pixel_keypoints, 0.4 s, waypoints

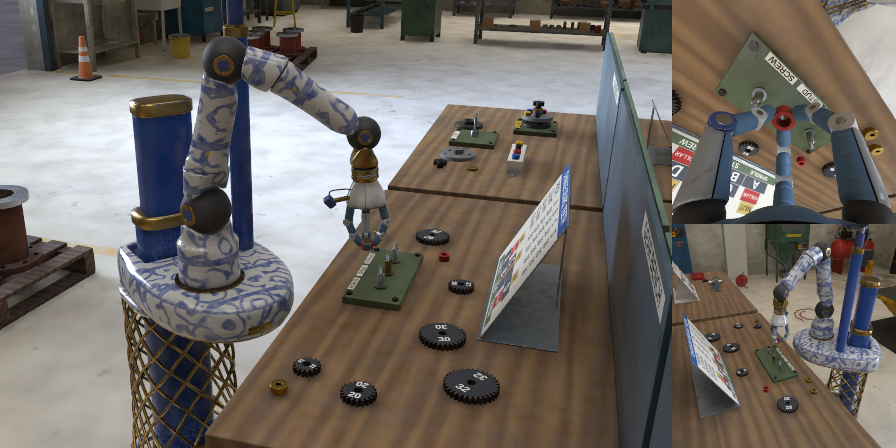R 71 40 1724, 5 93 37, 6 -37 93, 22, tips 0 -19 146, 17 9 145, -16 8 145. Base. Camera 1648, 1 -93 -37

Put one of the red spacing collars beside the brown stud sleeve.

R545469483544548487544542480t500513494i483489490m517490490 B500500500
